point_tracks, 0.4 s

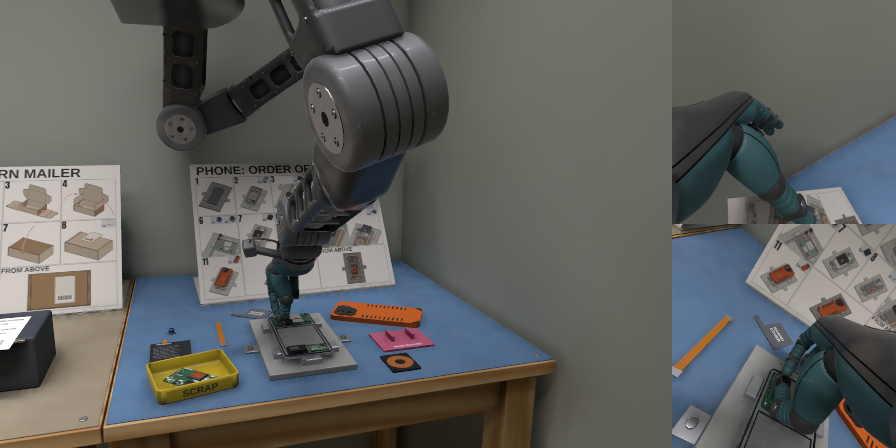R -98 163 917, -3 97 23, -29 -23 93, 3, tips 18 33 107, 19 58 108, 7 44 63, -10 42 56. L 99 -181 1092, -1 98 20, -95 5 -30, 96, tips 15 12 123, 21 -106 124, 4 -106 125, -13 -107 122. Base. Camera 368, 1 -98 -20
0: (279.0, 250.6, 0.889)
1: (280.1, 319.7, 0.906)
2: (277.5, 314.4, 0.928)
3: (0.018, 0.033, 0.107)
4: (0.019, 0.058, 0.108)
5: (0.007, 0.044, 0.063)
6: (-0.010, 0.042, 0.056)
10: (384.2, 75.7, 1.068)
11: (356.2, 135.8, 1.075)
12: (408.2, 135.6, 1.109)
13: (0.015, 0.012, 0.123)
14: (0.021, -0.106, 0.124)
15: (0.004, -0.106, 0.125)
16: (-0.013, -0.107, 0.122)
base: (0.000, 0.000, 0.000)

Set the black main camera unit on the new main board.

0: (279.0, 251.6, 0.891)
1: (279.8, 320.1, 0.909)
2: (278.0, 315.5, 0.928)
3: (0.019, 0.040, 0.103)
4: (0.020, 0.051, 0.104)
10: (384.2, 75.8, 1.068)
11: (356.2, 135.9, 1.075)
12: (408.1, 135.8, 1.109)
